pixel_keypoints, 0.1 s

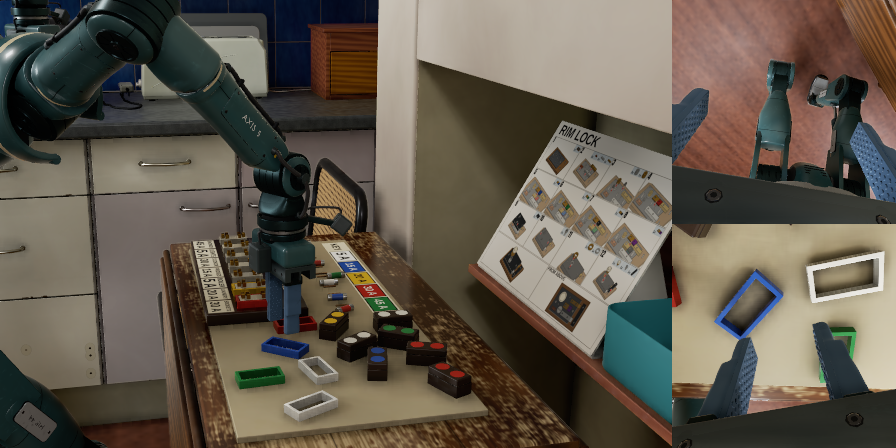R -74 132 1244, -1 96 28, 48 25 -84, 44. L -565 -254 1675, -1 96 27, 80 17 -57, 110. Base. Camera 1294, 1 -96 -27

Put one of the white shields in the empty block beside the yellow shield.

R456535457445649458469673458 L197202500 B500500500
